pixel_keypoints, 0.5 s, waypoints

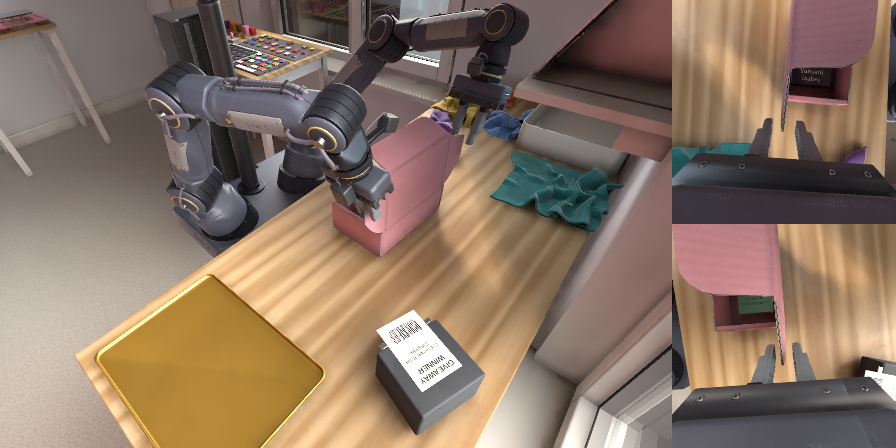R 59 -26 668, 27 51 81, 71 47 -53, 22. L 285 -198 822, -21 86 47, -71 -46 53, 30. Base. Camera 606, -3 -73 -68

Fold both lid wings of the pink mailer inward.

R516415501527474492535481509 L643296508618375498626379518 B500500500
